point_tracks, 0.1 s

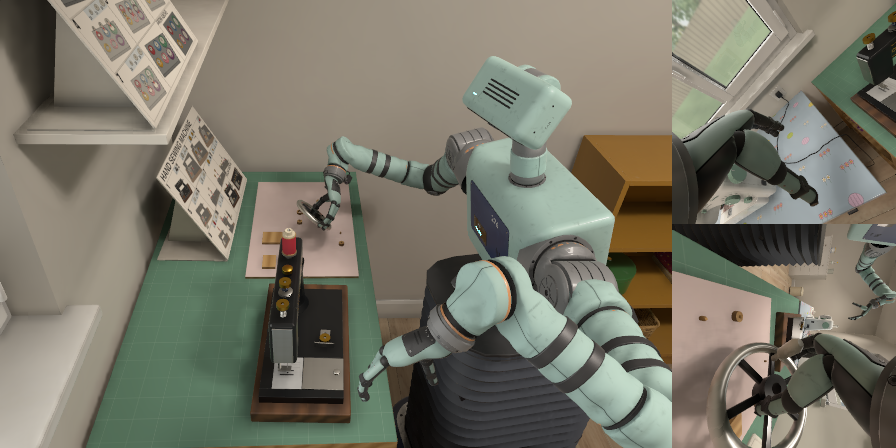R -52 -19 1504, -65 74 18, 37 51 -78, 70, tips 14 0 104, 21 84 105, 5 82 105. L 88 223 753, -3 81 59, 98 -9 16, 81, tips 13 10 103, 18 -89 104, 3 -90 105. Base. Camera 966, 3 -81 -59
0: (344.4, 183.9, 1.483)
1: (310.9, 208.4, 1.539)
2: (322.0, 224.7, 1.469)
3: (0.014, 0.000, 0.104)
4: (0.021, 0.084, 0.105)
5: (0.005, 0.082, 0.105)
10: (407.3, 323.3, 0.682)
11: (432.7, 378.4, 0.761)
12: (363.1, 388.1, 0.745)
13: (0.013, 0.010, 0.103)
14: (0.018, -0.089, 0.104)
15: (0.003, -0.090, 0.105)
base: (0.000, 0.000, 0.000)

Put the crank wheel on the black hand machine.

0: (345.0, 184.8, 1.480)
1: (309.1, 209.7, 1.516)
2: (321.3, 223.6, 1.462)
3: (0.012, 0.034, 0.100)
4: (0.019, 0.066, 0.107)
5: (0.005, 0.065, 0.104)
10: (407.6, 323.3, 0.682)
11: (432.9, 378.4, 0.761)
12: (363.3, 388.0, 0.745)
